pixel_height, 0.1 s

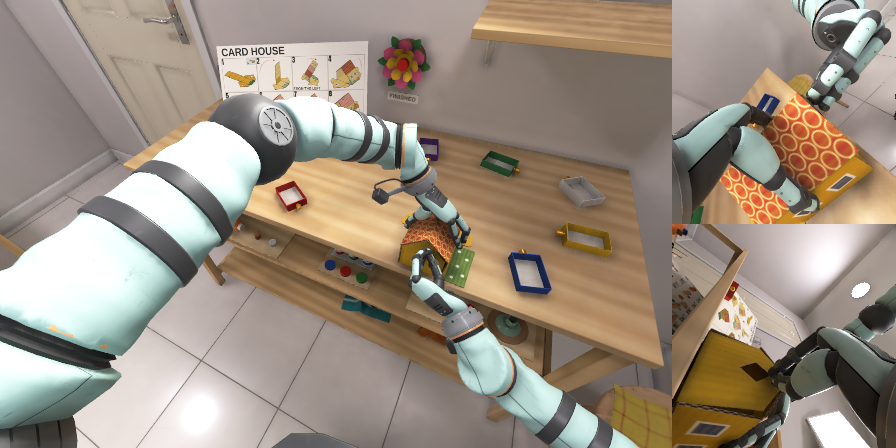R 142 464 318, 16 -1 99, -90 -42 14, 0, tips 11 35 102, 19 40 105, 3 39 103. L 172 483 380, 0 100 0, -87 0 49, 81, tips 10 14 101, 15 -93 102, 3 -90 103. Base. Camera 548, -4 75 66, 100 5 0

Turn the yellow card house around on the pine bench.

R424255084499500500501t500501500i500501500m499502502 L432236062500500501495t507491503i503510504m500502500 B500500500
